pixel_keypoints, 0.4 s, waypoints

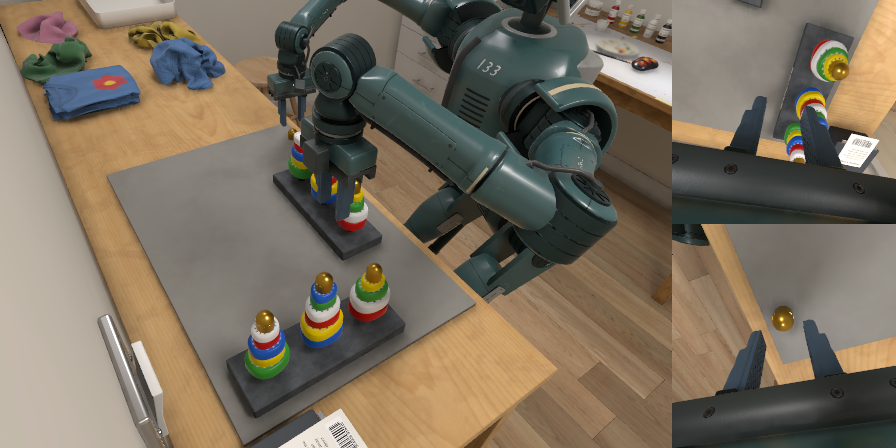R -113 -271 1192, -6 72 69, -87 30 -39, 39. L -4 -32 680, -6 72 69, 59 58 -56, 35. Base. Camera 700, 6 -72 -69

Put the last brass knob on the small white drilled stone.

R456299526 L501362500508482500486451500 B500500500
